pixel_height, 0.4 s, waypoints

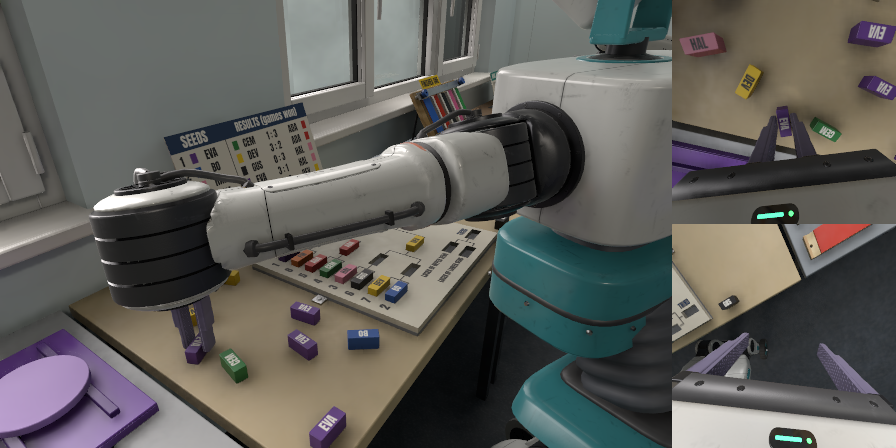R 585 314 991, 0 100 0, 95 0 30, 128. L -245 468 550, 0 100 0, 98 0 -22, 25. Base. Camera 488, -2 43 90, 100 4 0

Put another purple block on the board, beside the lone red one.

R584154175 L197335030500500500475 B500500500
